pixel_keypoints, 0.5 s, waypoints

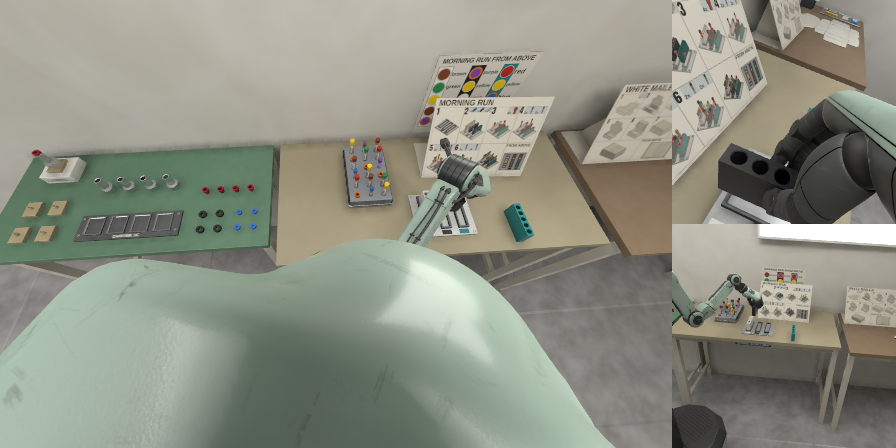R 389 -121 799, -5 11 99, 100 -8 5, 18, tips 20 36 148, 30 73 150, 8 73 150, -14 51 68. Base. Camera 853, 0 -43 -90

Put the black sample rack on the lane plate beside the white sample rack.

R631454617609465602616464600t503530489i499486495m499486493r500499501
